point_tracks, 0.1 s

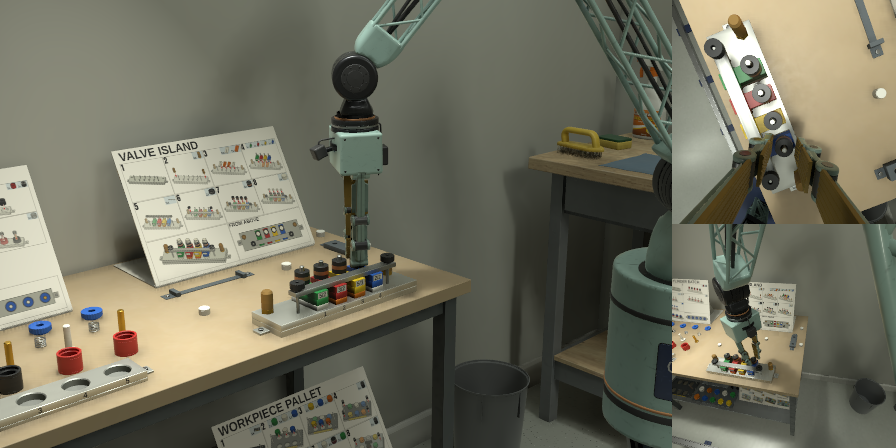R 40 50 1683, 2 96 29, -18 -28 94, 38. Base. Camera 621, -2 -96 -28
0: (354.7, 189.4, 1.648)
1: (358.6, 253.3, 1.655)
2: (352.5, 244.2, 1.710)
base: (0.000, 0.000, 0.000)

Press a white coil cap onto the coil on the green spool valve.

0: (354.7, 184.8, 1.646)
1: (358.5, 248.9, 1.653)
2: (352.4, 239.9, 1.707)
